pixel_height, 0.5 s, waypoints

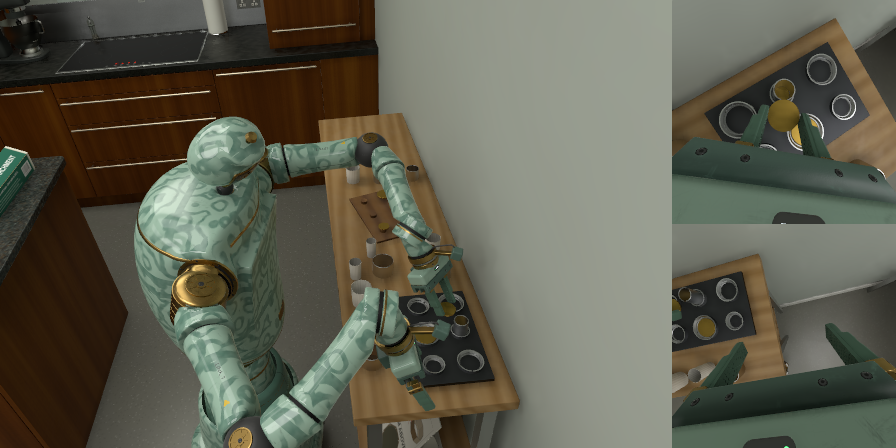R 112 844 592, 38 92 3, 8 0 -100, 110. L 208 940 862, 37 88 -31, -63 0 -77, 42. Base. Camera 1028, -4 62 79, 100 6 0

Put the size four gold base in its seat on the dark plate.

R420375184500500500500 L465337083499512499490
